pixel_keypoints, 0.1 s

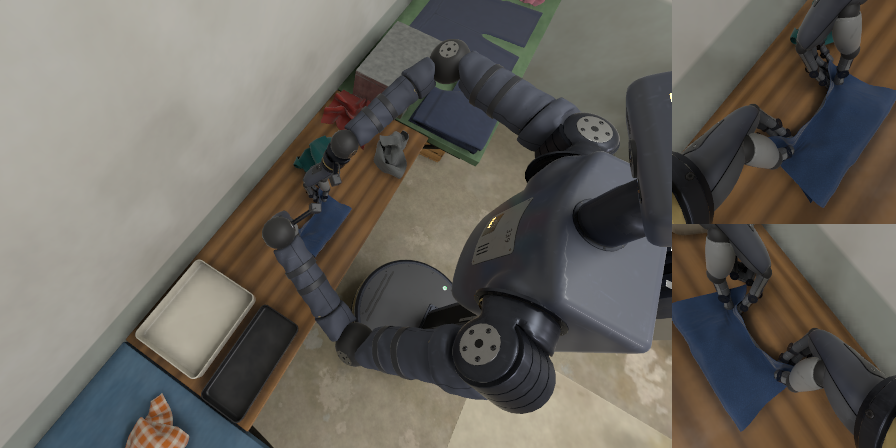R -46 -80 947, 18 57 80, -98 2 21, 0, tips 15 40 124, 21 55 126, 4 53 125, -12 54 122, -28 55 110. L -120 31 896, 25 47 85, 51 68 -53, 0, tips 16 -40 124, 24 -55 126, 6 -53 125, -10 -40 63, -21 -39 56. Base. Camera 876, 7 -38 -92

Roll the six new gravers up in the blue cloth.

R475420500490460499478461502t499489500i499509499m500512501r500508500l500506499 L443486500462521497456508506t497511500i499491499m500487501r500499502l500500502 B500500500
